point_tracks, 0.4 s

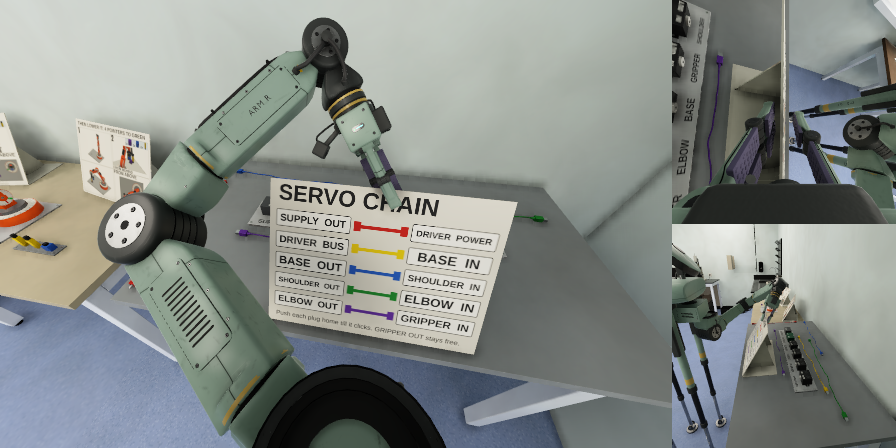R 95 -48 399, 47 87 16, -14 26 -95, 23. Base. Camera 501, 0 -72 -70
0: (358.7, 130.4, 0.380)
1: (389.1, 193.4, 0.420)
2: (391.1, 197.0, 0.379)
base: (0.000, 0.000, 0.000)

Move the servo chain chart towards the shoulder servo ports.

0: (358.7, 130.3, 0.380)
1: (389.6, 194.2, 0.409)
2: (390.5, 195.8, 0.390)
